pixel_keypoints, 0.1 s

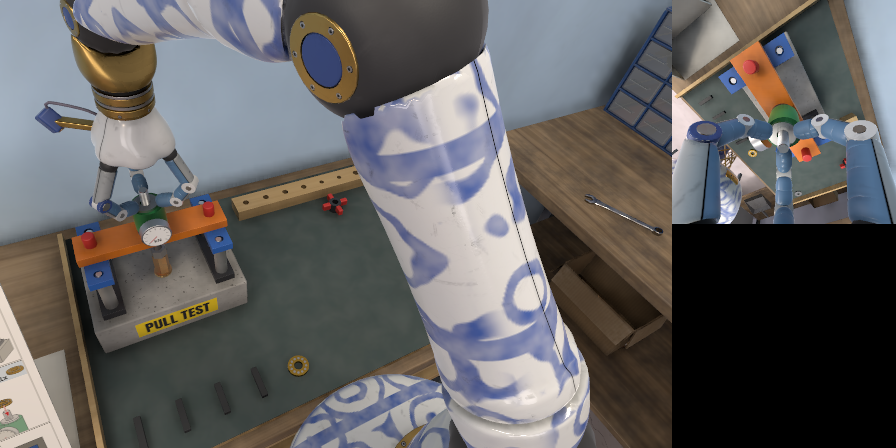R -250 -29 610, -15 67 73, 52 -57 64, 26, tips 0 -22 132, 19 9 133, -18 10 132. Base. Camera 1453, 11 -68 -73

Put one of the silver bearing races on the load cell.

R295353497293483491328447503t500494500i505504500m494503500
